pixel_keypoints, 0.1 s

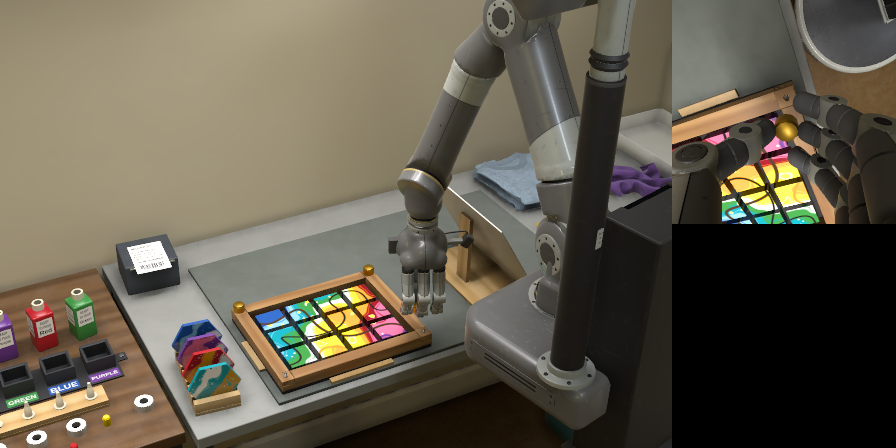R 168 155 2116, 1 85 52, 7 52 -85, 20, tips 0 -20 175, 30 17 177, 0 23 178, -30 16 176. Base. Camera 1363, -1 -85 -52

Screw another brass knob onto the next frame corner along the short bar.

R588554505584622502587633508t500505498i500500500m500492498r500500500 B500500500
